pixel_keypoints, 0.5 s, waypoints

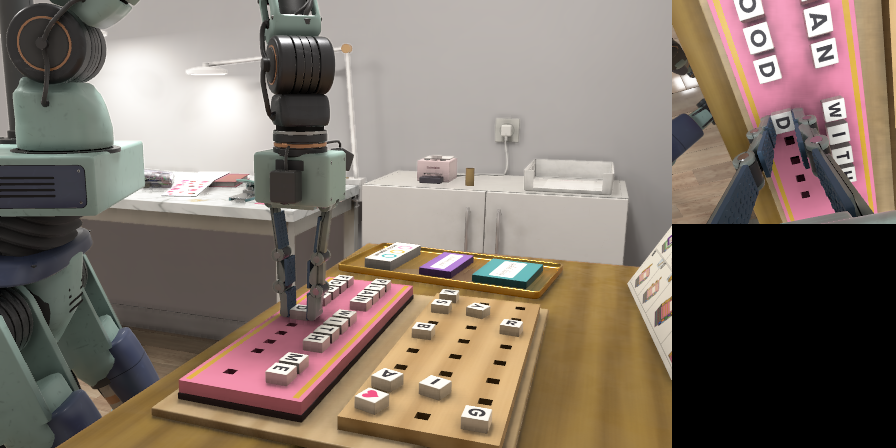R -43 93 827, 0 98 20, 93 8 -35, 22. Base. Camera 307, 0 -98 -20

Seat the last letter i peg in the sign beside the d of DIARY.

R464465499444604503486612496 B500500500
